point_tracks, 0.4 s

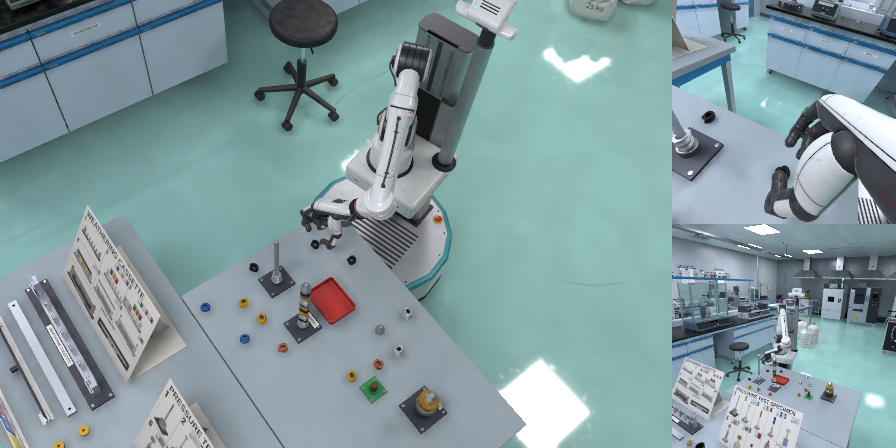R -68 45 2048, -36 72 59, -69 -63 36, 26, tips 24 34 155, 24 100 157, 9 62 105, -14 58 93, -31 56 85. Base. Camera 1805, 8 -54 -84
0: (327.0, 209.5, 1.976)
1: (318.8, 241.5, 2.039)
2: (309.2, 232.4, 2.056)
3: (0.024, 0.034, 0.155)
4: (0.024, 0.100, 0.157)
5: (0.009, 0.062, 0.105)
6: (-0.014, 0.058, 0.093)
7: (-0.031, 0.056, 0.085)
base: (0.000, 0.000, 0.000)

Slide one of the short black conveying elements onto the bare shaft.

0: (331.3, 209.0, 2.003)
1: (323.1, 240.2, 2.068)
2: (313.9, 231.0, 2.085)
4: (0.023, 0.100, 0.156)
5: (0.009, 0.062, 0.104)
7: (-0.030, 0.056, 0.084)
